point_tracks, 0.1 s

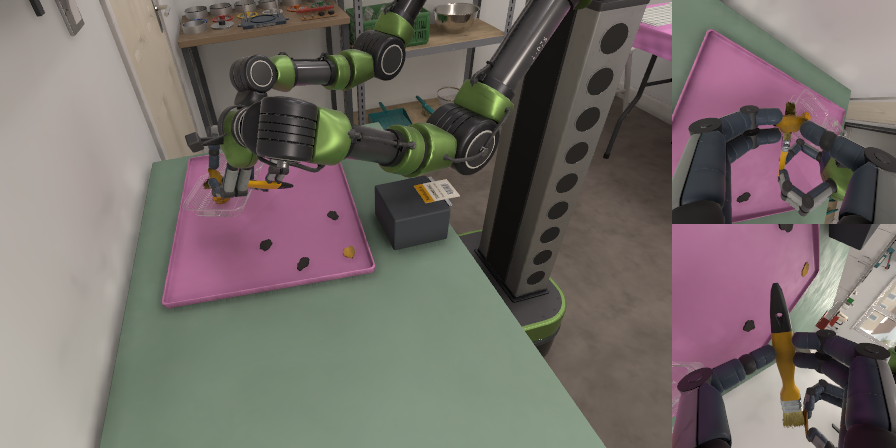R -128 -72 843, 38 87 -30, 63 -49 -60, 15, tips 0 -16 129, 12 16 130, -12 16 130. L -204 -76 732, -51 48 72, -39 -87 30, 17, tips 0 25 130, 12 -10 131, -12 -9 131. Base. Camera 1411, -7 -76 -64
0: (250.3, 136.7, 0.880)
1: (265.3, 190.9, 0.854)
2: (274.9, 181.3, 0.833)
3: (0.000, -0.016, 0.129)
4: (0.012, 0.016, 0.130)
5: (-0.012, 0.016, 0.130)
10: (240.2, 135.0, 0.646)
11: (212.2, 169.7, 0.738)
12: (218.8, 188.0, 0.726)
13: (0.000, 0.025, 0.130)
14: (0.012, -0.010, 0.131)
15: (-0.012, -0.009, 0.131)
base: (0.000, 0.000, 0.000)

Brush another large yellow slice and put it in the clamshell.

0: (245.9, 136.6, 0.873)
1: (262.7, 189.3, 0.843)
2: (268.2, 183.8, 0.830)
3: (0.000, -0.005, 0.122)
4: (0.012, 0.006, 0.125)
5: (-0.012, 0.006, 0.125)
10: (240.0, 135.2, 0.646)
11: (213.4, 173.4, 0.735)
12: (217.4, 184.5, 0.729)
13: (0.000, 0.018, 0.127)
14: (0.012, -0.005, 0.128)
15: (-0.012, -0.005, 0.128)
